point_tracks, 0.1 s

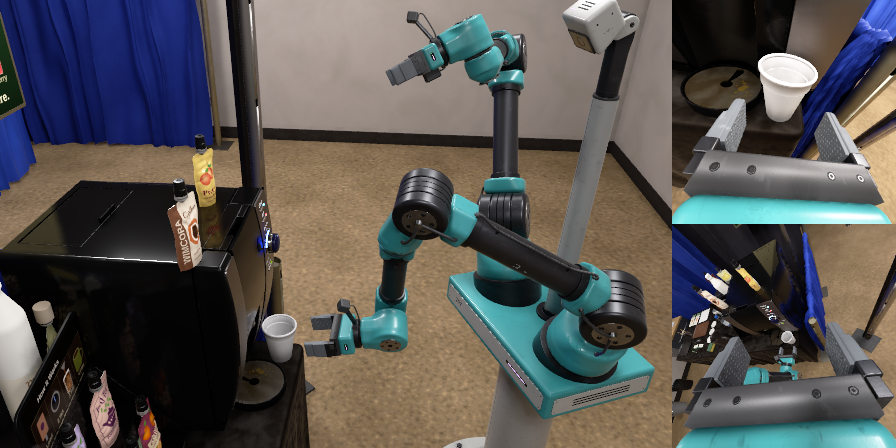R 137 -341 1320, -89 45 10, -1 -22 97, 94. L -55 273 1400, -98 9 19, 13 -49 86, 86. Camera 1007, 0 -87 -50
0: (441.8, 49.8, 1.308)
1: (397.4, 74.1, 1.264)
2: (392.0, 75.6, 1.376)
10: (361.1, 332.1, 1.377)
11: (315.9, 321.0, 1.446)
12: (309.0, 349.4, 1.354)

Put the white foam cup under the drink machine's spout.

0: (441.8, 49.8, 1.308)
1: (397.4, 74.1, 1.264)
2: (392.1, 75.6, 1.375)
10: (359.0, 332.3, 1.378)
11: (314.1, 321.2, 1.447)
12: (307.0, 349.9, 1.355)
